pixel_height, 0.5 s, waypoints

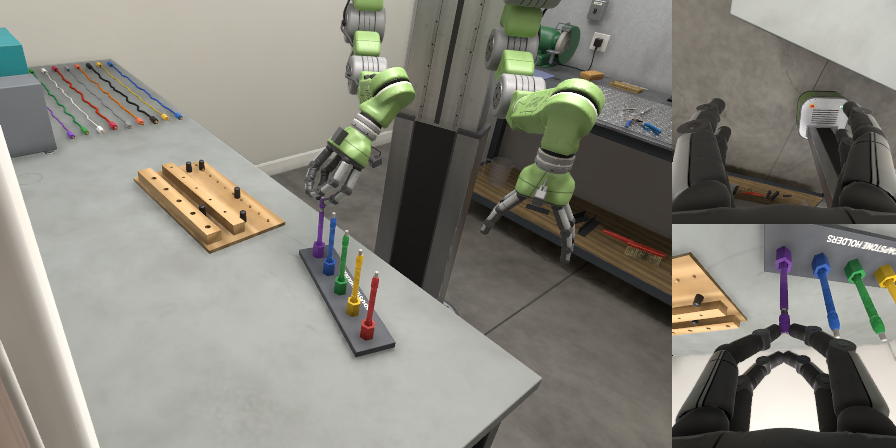R 3 494 877, -52 79 -32, 53 0 -85, 6, tips 18 -10 146, 18 13 146, -18 5 146, -18 -7 146. L 401 493 762, 0 100 0, -86 0 51, 126, tips 18 74 147, 18 -74 147, -18 -74 147, -18 74 147. Base. Camera 670, 4 54 84, 100 -8 0

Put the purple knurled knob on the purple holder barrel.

R317196168500500500494t500507497i500491496m500490496r500509496 L526236178 B500500500
